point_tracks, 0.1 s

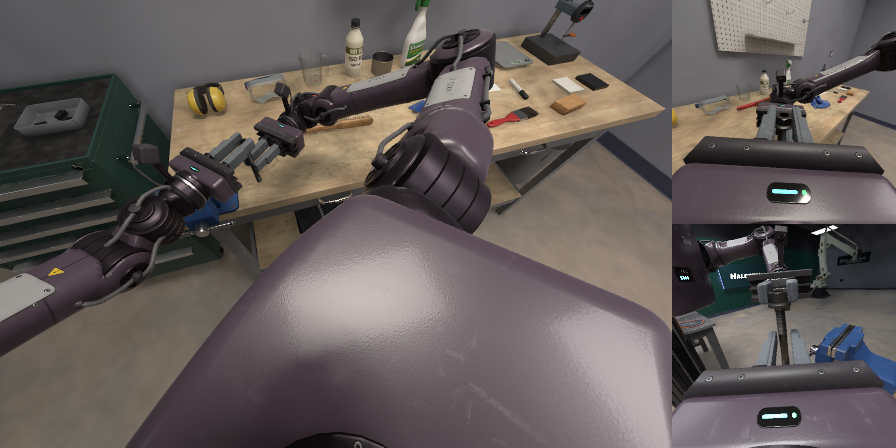R -183 -138 502, -50 75 -42, -86 -44 24, 19. L -186 -161 445, 50 -76 42, 86 44 -24, 21. Camera 560, 0 -48 -87
0: (285.0, 130.1, 0.552)
1: (259.9, 164.5, 0.497)
2: (246.3, 157.9, 0.506)
10: (195.3, 182.9, 0.394)
11: (249.5, 145.5, 0.440)
12: (233.7, 138.1, 0.450)

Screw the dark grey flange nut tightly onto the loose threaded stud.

0: (283.6, 124.6, 0.538)
1: (257.7, 159.4, 0.483)
2: (243.7, 152.7, 0.492)
10: (195.3, 182.9, 0.394)
11: (245.4, 143.5, 0.442)
12: (237.7, 139.9, 0.447)
